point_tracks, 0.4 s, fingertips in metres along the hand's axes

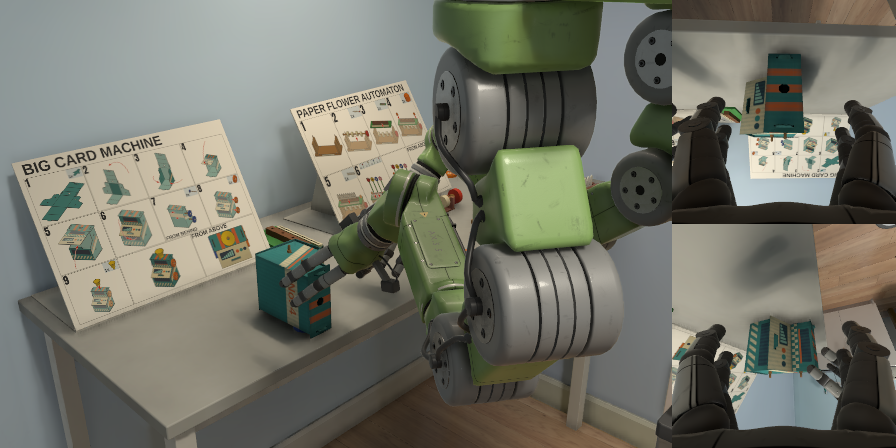R 67 49 1289, -57 82 5, 40 33 -86, 126, tips 18 -74 146, 18 74 147, -18 74 147, -18 -74 147. L -17 88 1165, -49 48 73, -71 26 -65, 126, tips 19 75 146, 18 -74 147, -18 -74 147, -18 74 147. Base. Camera 1426, -3 -93 -37
0: (408.4, 196.3, 1.283)
1: (354.6, 236.0, 1.352)
2: (389.5, 264.6, 1.226)
3 thumb: (0.018, -0.074, 0.146)
4 index: (0.018, 0.074, 0.147)
5 middle: (-0.018, 0.074, 0.147)
6 ring: (-0.018, -0.074, 0.147)
10: (361.8, 242.7, 1.078)
11: (291.9, 289.8, 1.117)
12: (355.0, 262.9, 1.213)
13 thumb: (0.019, 0.075, 0.146)
14 index: (0.018, -0.074, 0.147)
15 middle: (-0.018, -0.074, 0.147)
16 ring: (-0.018, 0.074, 0.147)
base: (0.000, 0.000, 0.000)

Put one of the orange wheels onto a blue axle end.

0: (406.5, 185.9, 1.276)
1: (359.4, 230.6, 1.344)
2: (385.6, 252.8, 1.228)
3 thumb: (0.018, -0.061, 0.147)
4 index: (0.018, 0.062, 0.147)
5 middle: (-0.018, 0.062, 0.147)
6 ring: (-0.018, -0.063, 0.147)
10: (360.4, 234.4, 1.063)
11: (295.2, 283.9, 1.107)
12: (352.1, 260.0, 1.191)
13 thumb: (0.019, 0.062, 0.147)
14 index: (0.018, -0.062, 0.146)
15 middle: (-0.018, -0.062, 0.146)
16 ring: (-0.018, 0.062, 0.147)
